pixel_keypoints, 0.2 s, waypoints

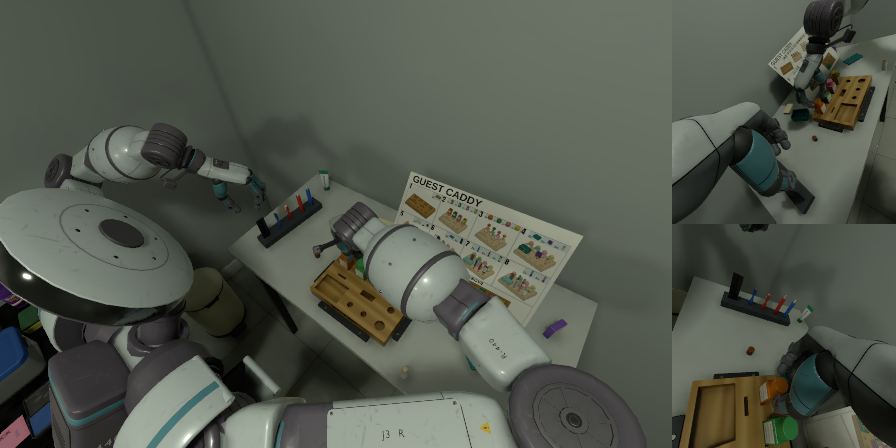R 29 77 898, 15 66 74, -26 -70 67, 36, tips 21 30 153, 33 86 154, 9 86 154. L -260 -56 876, 14 66 74, -96 28 -7, 38, tips 22 -29 153, 33 -87 155, 9 -87 155. Camera 1634, -13 -65 -74

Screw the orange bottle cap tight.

R504497500513544506504529496t500500500i500499500 L394422500401473500419467500t500500500i500501500m500500500
